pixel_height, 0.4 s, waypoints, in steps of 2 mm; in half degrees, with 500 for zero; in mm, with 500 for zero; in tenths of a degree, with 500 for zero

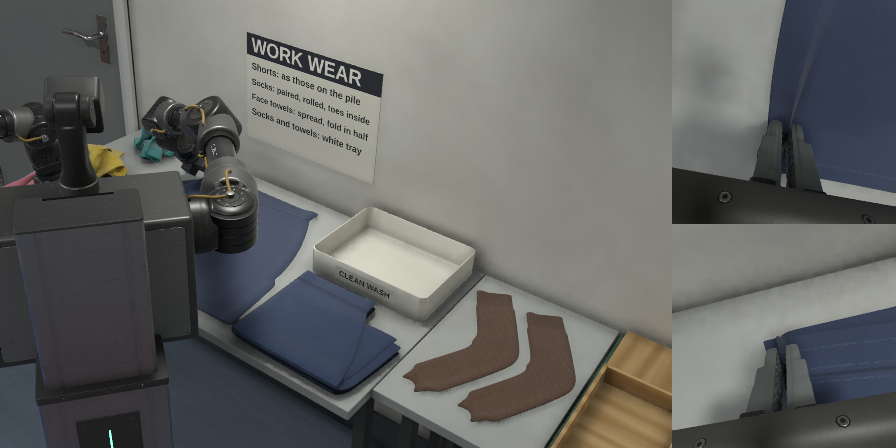R -287 1077 1925, 38 76 52, 81 1 -59, 7. L -621 1081 1667, 8 99 12, 81 0 -59, 7. Base. Camera 1847, 3 54 84, 100 -5 0

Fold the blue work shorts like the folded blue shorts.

R213170388500500498501 L065212391499500500501 B500500500
